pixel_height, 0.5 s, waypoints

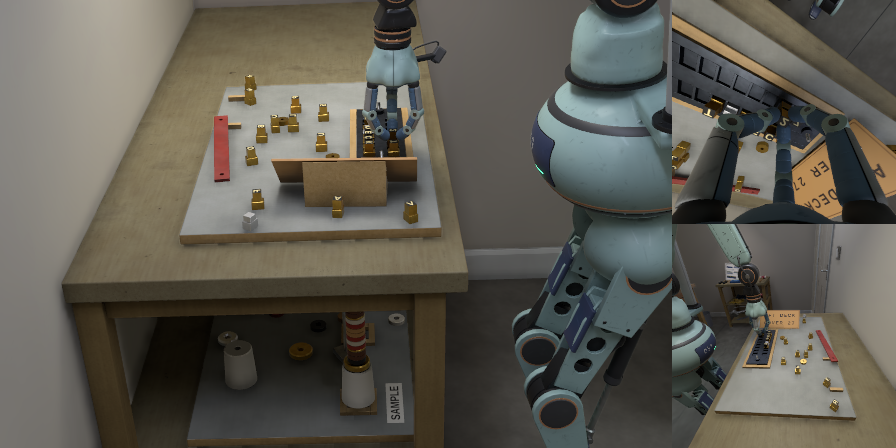R 67 657 1491, -1 100 0, -2 0 -100, 12, tips 0 -14 146, 13 7 147, -13 7 147. Base. Camera 722, -2 49 87, 100 4 0

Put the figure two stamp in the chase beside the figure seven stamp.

R392131062500499500488t500503498i493497497m508497496 B500500500
